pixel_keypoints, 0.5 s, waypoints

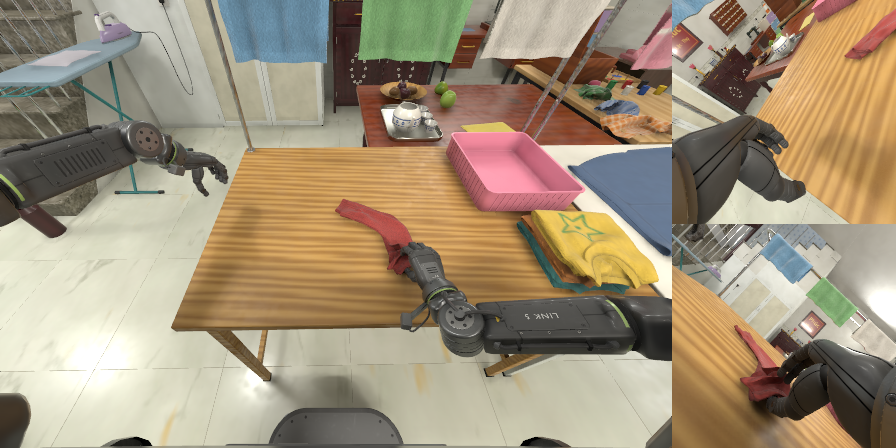R 169 91 584, -9 7 99, -11 -99 6, 27, tips 13 20 105, 18 60 105, 3 58 106, -11 59 102, -23 60 91. L -320 -100 644, 0 66 75, -50 65 -57, 46, tips 12 -10 105, 18 -69 105, 3 -69 105, -11 -69 102, -23 -71 92. Base. Head 0 48. Camera 1306, 0 -67 -75

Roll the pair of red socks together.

R590564508568566507567546505t500507500i500492500m500489500r500491500l500491500 L359380500370452504387433497t500501500i500500500m500500500r500500500l500500500 B500500500
